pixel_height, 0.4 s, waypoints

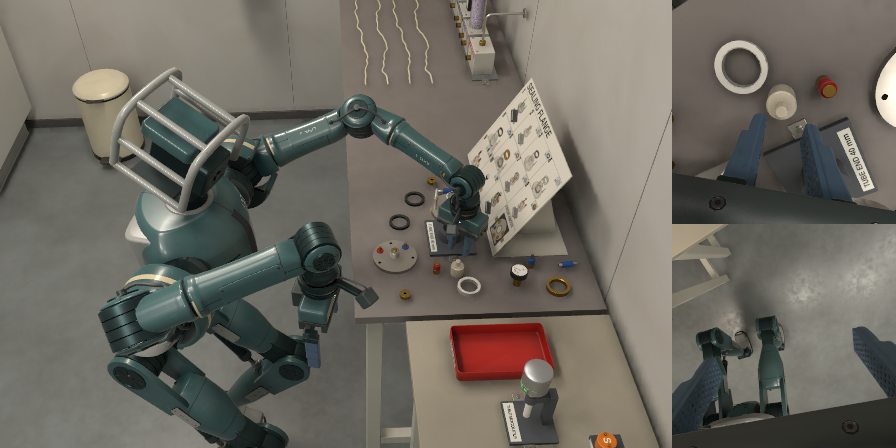R -51 979 762, 0 100 0, -23 0 -97, 110. L 262 1248 1221, 0 100 0, -78 0 63, 30. Base. Camera 1337, -2 69 73, 100 3 0

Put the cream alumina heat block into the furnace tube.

R322332358 L458258053500497499500 B500500500
